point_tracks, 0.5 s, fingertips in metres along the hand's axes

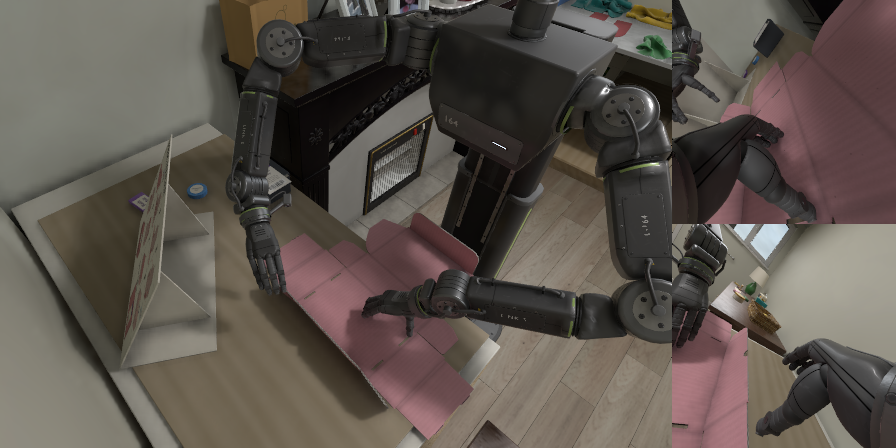R -121 111 837, 17 91 37, 27 32 -91, 74, tips 12 -4 104, 17 83 106, 3 83 105, -11 83 103, -23 82 89. L 118 215 900, -14 77 63, 82 44 -36, 81, tips 13 12 103, 18 -89 104, 3 -89 105, -10 -90 103, -24 -88 86. Base. Camera 824, 2 -68 -73
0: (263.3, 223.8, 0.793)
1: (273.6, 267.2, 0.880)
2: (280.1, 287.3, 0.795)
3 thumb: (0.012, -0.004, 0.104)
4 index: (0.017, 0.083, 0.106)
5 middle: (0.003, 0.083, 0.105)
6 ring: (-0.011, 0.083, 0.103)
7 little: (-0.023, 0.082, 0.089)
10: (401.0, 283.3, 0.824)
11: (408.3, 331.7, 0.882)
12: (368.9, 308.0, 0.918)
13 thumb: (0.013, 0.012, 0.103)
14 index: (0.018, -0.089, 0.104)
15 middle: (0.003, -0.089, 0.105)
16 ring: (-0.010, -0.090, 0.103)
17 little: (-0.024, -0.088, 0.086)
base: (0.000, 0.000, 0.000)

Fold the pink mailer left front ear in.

0: (257.3, 221.7, 0.804)
1: (268.0, 268.7, 0.882)
2: (278.4, 283.3, 0.797)
7 little: (-0.023, 0.083, 0.088)
10: (400.9, 285.4, 0.829)
11: (406.9, 332.4, 0.887)
12: (370.7, 310.7, 0.921)
13 thumb: (0.014, 0.004, 0.104)
14 index: (0.017, -0.089, 0.104)
15 middle: (0.004, -0.080, 0.106)
